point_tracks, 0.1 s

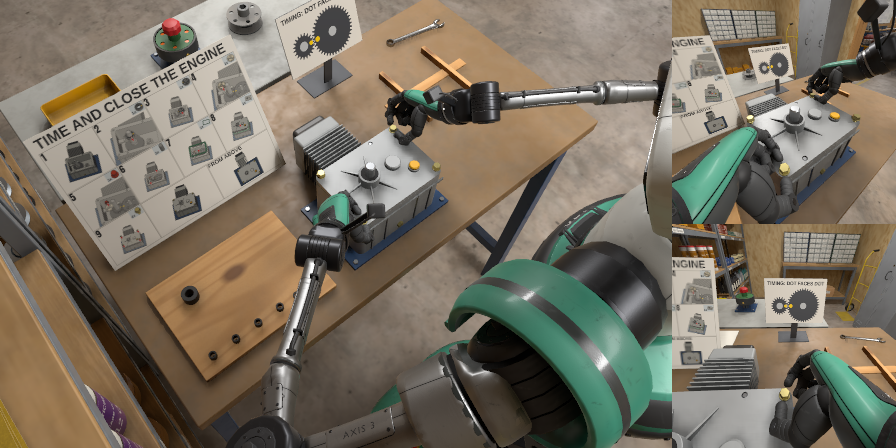R 114 -188 1179, -54 57 62, -32 -82 48, 11, tips 17 29 106, 18 65 108, 6 43 74, -10 40 65, -22 39 59. L 52 -3 1071, 53 24 82, 36 80 -47, 12, tips 17 -29 106, 17 -68 107, 7 -43 74, -9 -39 65, -21 -39 59. Base. Camera 1926, 0 -50 -87
0: (428.0, 88.8, 1.104)
1: (393.5, 136.7, 1.171)
2: (387.9, 125.5, 1.186)
3: (0.017, 0.029, 0.106)
4: (0.018, 0.065, 0.108)
5: (0.006, 0.043, 0.074)
6: (-0.010, 0.040, 0.065)
7: (-0.022, 0.039, 0.059)
10: (328.5, 204.7, 0.973)
11: (366.6, 228.6, 1.064)
12: (359.9, 214.8, 1.079)
13: (0.017, -0.029, 0.106)
14: (0.017, -0.068, 0.107)
15: (0.007, -0.043, 0.074)
16: (-0.009, -0.039, 0.065)
17: (-0.021, -0.039, 0.059)
base: (0.000, 0.000, 0.000)

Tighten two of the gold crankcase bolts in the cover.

0: (425.7, 85.2, 1.110)
1: (394.8, 136.6, 1.172)
2: (387.1, 126.0, 1.186)
5: (0.006, 0.044, 0.074)
7: (-0.021, 0.039, 0.059)
10: (331.6, 210.9, 0.970)
11: (367.9, 228.8, 1.066)
12: (358.8, 216.3, 1.080)
14: (0.016, -0.066, 0.108)
16: (-0.010, -0.040, 0.066)
